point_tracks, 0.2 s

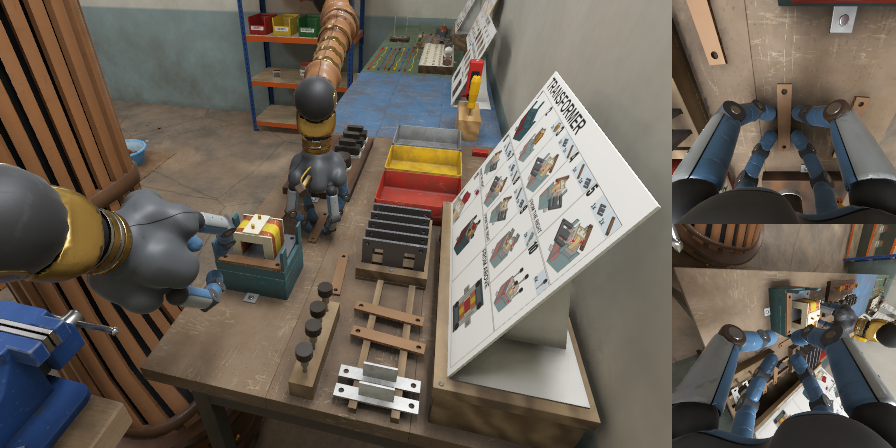R -185 50 548, 17 18 97, 81 -59 -3, 35, tips 0 -28 179, 27 0 179, 0 27 179, -27 0 179. L -39 -6 917, 0 82 58, -86 30 -42, 39, tips 0 29 179, 29 0 179, 0 -29 179, -29 0 179. Base. Camera 542, 0 -82 -58
0: (145.6, 249.6, 0.432)
1: (185.0, 271.4, 0.549)
2: (216.9, 247.7, 0.547)
3: (0.000, -0.028, 0.179)
4: (0.027, 0.000, 0.179)
5: (0.000, 0.027, 0.179)
6: (-0.027, 0.000, 0.179)
10: (316.9, 174.0, 0.848)
11: (306.9, 224.1, 0.904)
12: (329.3, 216.6, 0.929)
13: (0.000, 0.029, 0.179)
14: (0.029, 0.000, 0.179)
15: (0.000, -0.029, 0.179)
16: (-0.029, 0.000, 0.179)
base: (0.000, 0.000, 0.000)

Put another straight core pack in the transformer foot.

0: (145.9, 249.6, 0.432)
1: (185.0, 271.5, 0.549)
2: (217.2, 247.6, 0.548)
3: (0.000, -0.027, 0.179)
4: (0.028, 0.000, 0.179)
5: (0.000, 0.028, 0.179)
10: (316.6, 173.9, 0.848)
11: (307.4, 223.9, 0.905)
12: (328.5, 216.8, 0.929)
13: (0.000, 0.026, 0.179)
14: (0.026, 0.000, 0.179)
15: (0.000, -0.026, 0.179)
16: (-0.027, 0.000, 0.179)
